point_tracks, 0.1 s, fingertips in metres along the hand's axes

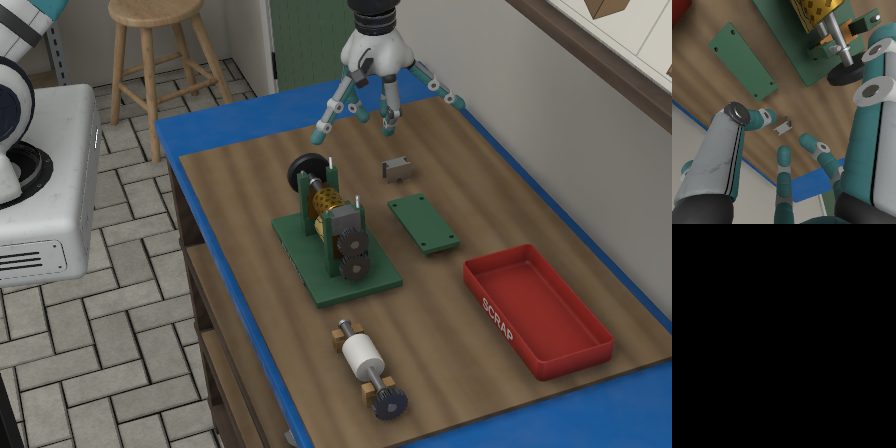R 67 -159 1633, 7 81 58, -34 -52 78, 41, tips 0 -29 147, 113 -37 129, 16 23 147, -17 23 147, -113 -37 129. Base. Camera 986, -6 -81 -58
0: (375.7, 44.6, 1.563)
1: (387.1, 126.3, 1.609)
2: (371.8, 108.0, 1.656)
3 thumb: (0.000, -0.029, 0.147)
4 index: (0.113, -0.037, 0.129)
5 middle: (0.016, 0.023, 0.147)
6 ring: (-0.017, 0.023, 0.147)
7 little: (-0.113, -0.037, 0.129)
base: (0.000, 0.000, 0.000)

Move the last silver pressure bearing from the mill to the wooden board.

0: (366.4, 50.0, 1.516)
1: (377.7, 134.1, 1.562)
2: (362.2, 114.8, 1.609)
3 thumb: (0.000, -0.029, 0.146)
4 index: (0.114, -0.037, 0.128)
6 ring: (-0.017, 0.024, 0.146)
7 little: (-0.113, -0.036, 0.129)
